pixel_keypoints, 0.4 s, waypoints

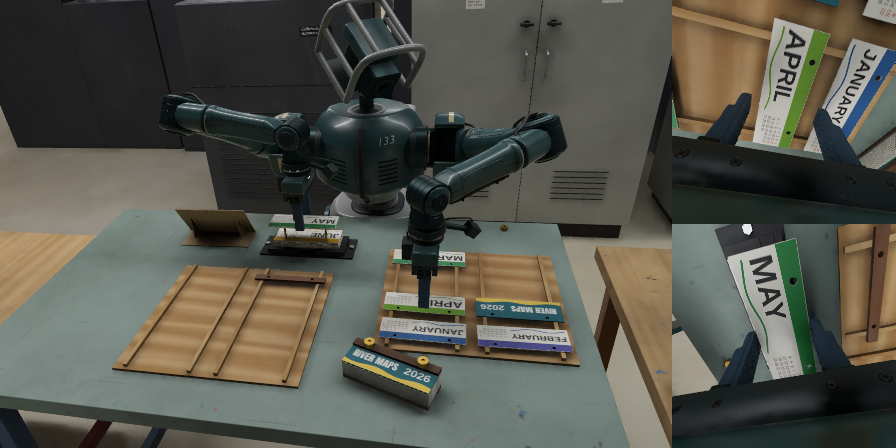R -77 -12 1211, 8 86 50, -19 50 -84, 55. L 176 129 1020, 6 86 51, -20 51 -84, 70. Base. Camera 696, -7 -86 -51

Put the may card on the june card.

R466418528474476524468497531 L589519500
